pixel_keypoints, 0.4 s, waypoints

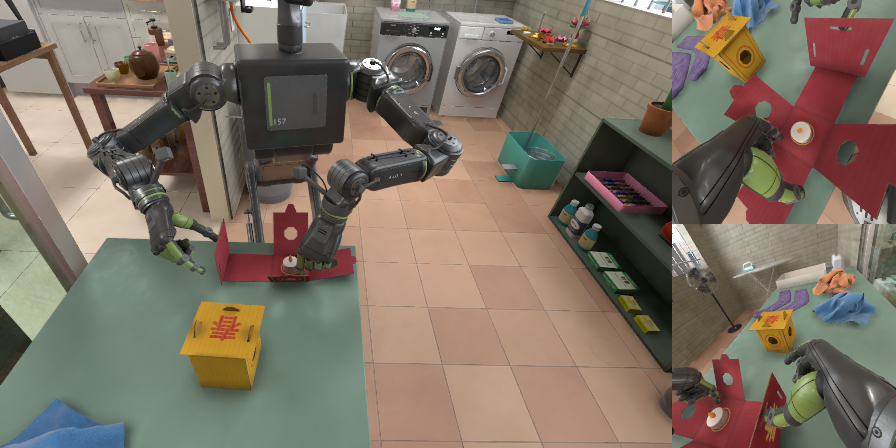R -264 58 723, 74 53 41, -5 65 -76, 51, tips 15 2 124, 15 92 125, 6 43 74, -10 40 66, -21 39 60. L -55 80 822, -7 50 86, 48 -74 47, 52, tips 15 -1 125, 15 -92 125, 6 -44 75, -10 -40 66, -21 -39 60. Base. Camera 619, 6 -77 -64

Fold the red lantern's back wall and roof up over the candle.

R305492495369519496356558486t500500500i500500500m500500499r500500500l500500500 L477515504484531506468571503t500500500i501500500m500500499r500500499l500500500 B500501500
